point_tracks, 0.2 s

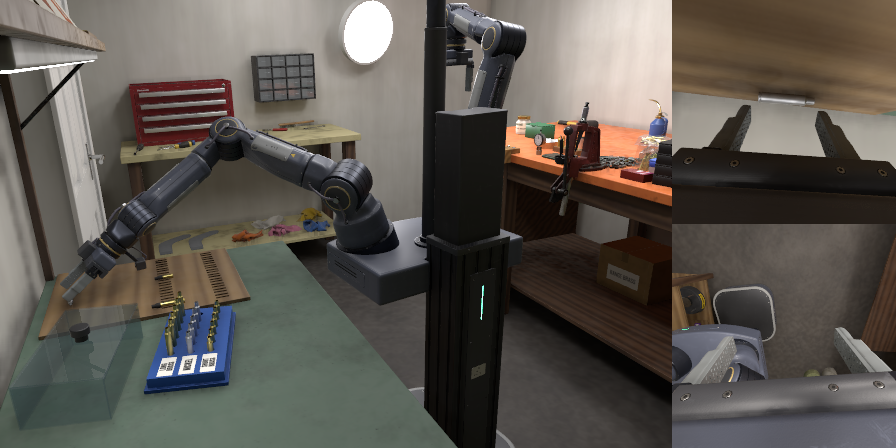R 382 -438 1720, 4 95 31, 87 -18 45, 110. L -620 151 1231, -66 73 -16, 49 25 -83, 72. Base. Camera 547, -4 -95 -31
0: (454.2, 48.9, 1.682)
1: (437.2, 89.3, 1.691)
2: (468.3, 86.5, 1.749)
10: (105.2, 249.7, 1.250)
11: (68.7, 295.3, 1.192)
12: (65.9, 281.1, 1.269)
base: (0.000, 0.000, 0.000)

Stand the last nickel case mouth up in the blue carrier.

0: (454.2, 48.9, 1.682)
1: (437.1, 89.3, 1.691)
2: (468.3, 86.5, 1.749)
10: (106.3, 255.0, 1.254)
11: (69.9, 300.7, 1.196)
12: (67.1, 286.3, 1.272)
